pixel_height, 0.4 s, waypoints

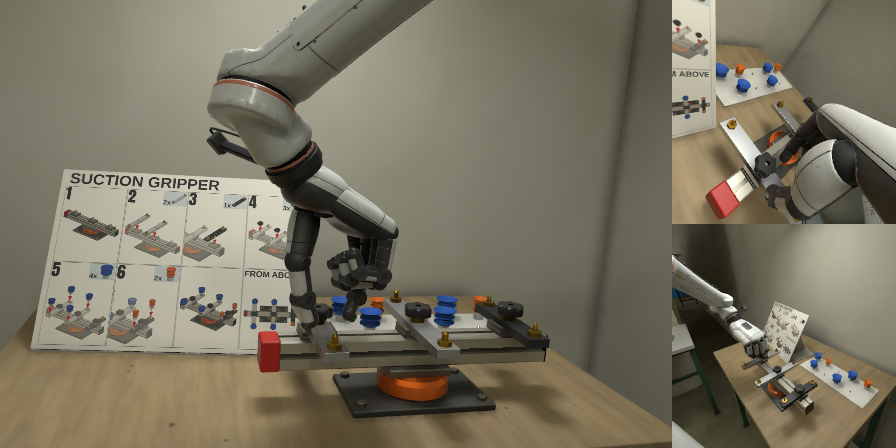R 8 230 731, 0 100 0, 80 0 61, 23, tips 22 35 177, 21 97 178, 9 61 105, -14 57 93, -30 56 85. Base. Camera 363, 1 16 99, 100 -6 0

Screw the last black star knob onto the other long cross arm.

R321298133500498500501t500501500i500501500m500500500r500500500l500500500 B500500501
